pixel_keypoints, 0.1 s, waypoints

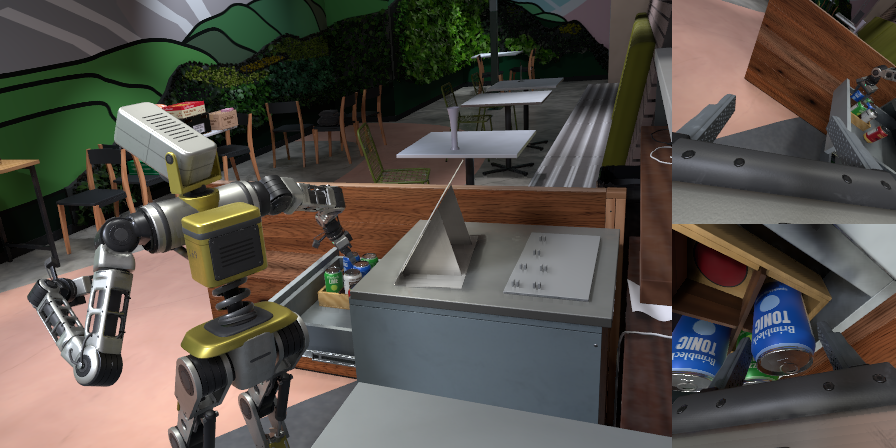R 61 141 2310, 48 79 38, -28 -27 92, 77. L -689 177 1725, 23 0 97, 93 -29 -22, 110. Base. Camera 950, -10 -95 -31

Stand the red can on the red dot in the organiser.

R494503493513545493505534494 L233597500 B500500500
